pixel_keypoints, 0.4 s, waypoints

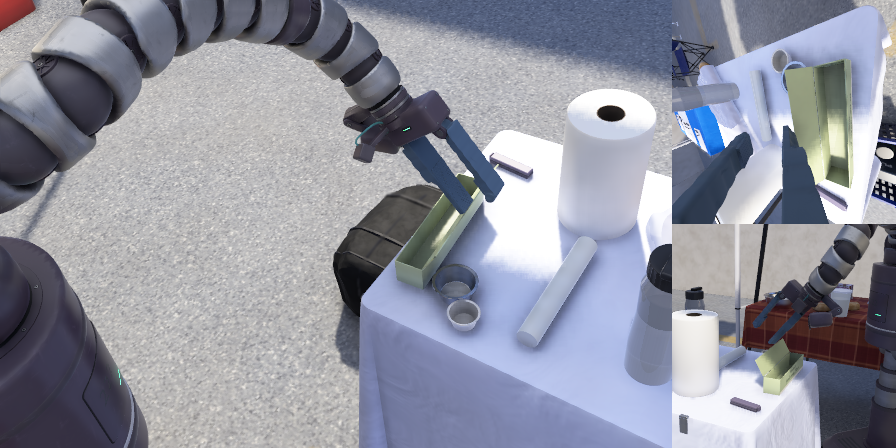R 206 -37 1214, 62 74 27, -58 20 79, 53. Camera 968, -13 -71 -70

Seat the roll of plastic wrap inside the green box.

R642473397687572428643563424
